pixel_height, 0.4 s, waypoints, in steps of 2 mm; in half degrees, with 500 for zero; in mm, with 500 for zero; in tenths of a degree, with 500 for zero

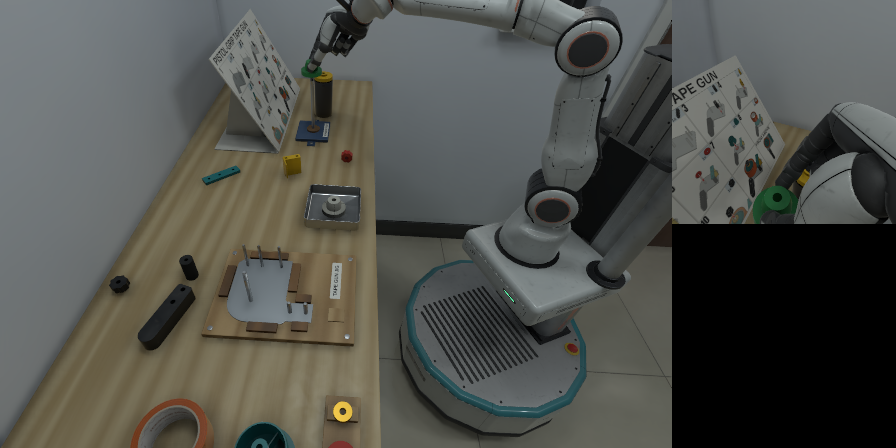R -55 407 1051, -53 85 4, 1 -4 100, 14, tips 22 41 176, 22 89 178, 9 63 89, -14 60 80, -31 59 72. Base. Camera 1481, 1 70 71, 100 -2 0

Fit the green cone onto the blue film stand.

R312063532501500500487t502519495i503482494m500500500r500500500l501499501 B500500500
